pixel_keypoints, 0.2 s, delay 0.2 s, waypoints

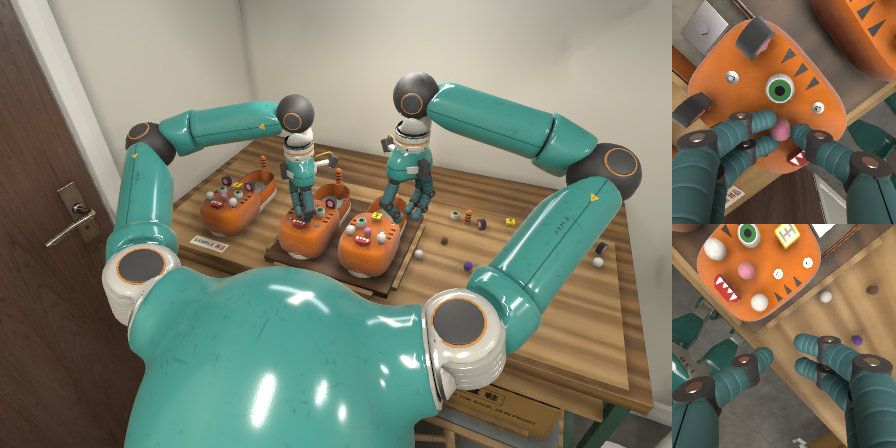R 134 -21 802, 3 78 63, 86 -34 38, 17, tips 0 -18 145, 12 16 146, -12 17 147. L -69 -24 928, 3 78 62, 34 58 -75, 10, tips 0 14 145, 12 -14 146, -12 -12 146. Base. Camera 678, -3 -78 -62

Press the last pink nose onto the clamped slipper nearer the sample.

R584404527569487523586477525t500500500i500500501m500500500 L463404493470481490466468496t500500500i500500500m500499500 B500500500
